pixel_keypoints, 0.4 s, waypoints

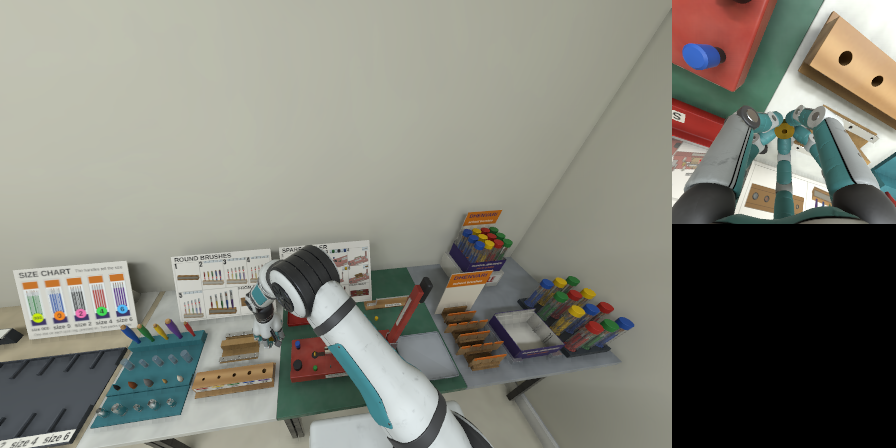R -250 444 873, -1 81 59, -95 -18 24, 18, tips 0 -16 146, 16 -5 146, 11 14 146, -10 14 146, -16 -5 146. Base. Camera 956, 0 -80 -60

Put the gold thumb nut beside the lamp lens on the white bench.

R432655544438681539435675543t500513493i482503490m488486490r511486490l516506490 B500500500
